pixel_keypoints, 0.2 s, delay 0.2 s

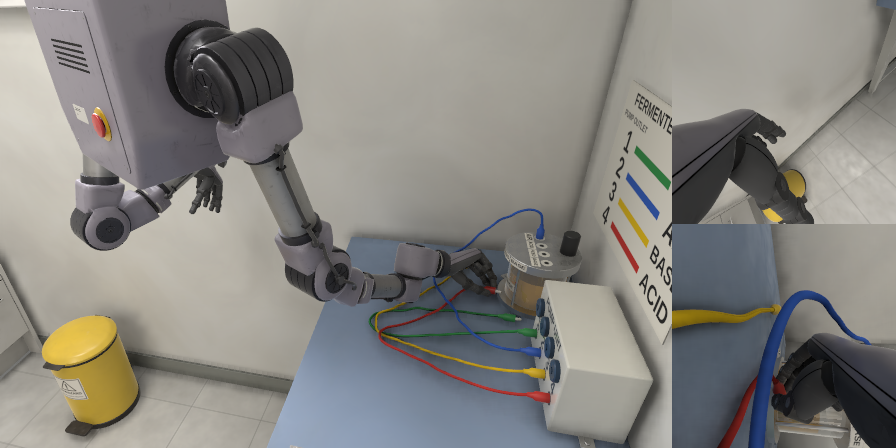R 369 155 1074, 75 67 -1, 54 -59 60, 10, tips 15 33 124, 21 59 126, 5 58 124, -12 42 57, -28 39 52. L -361 -42 1212, -29 95 15, -22 8 -97, 96, tips 15 12 123, 26 -105 124, 5 -106 125, -16 -106 122, -40 -102 103. Base. Camera 713, -4 -86 -50

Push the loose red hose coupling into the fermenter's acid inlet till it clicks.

R605527490640581493644573487t502513496i499491497m500495498r500500500l500500500 L379413500 B500500500
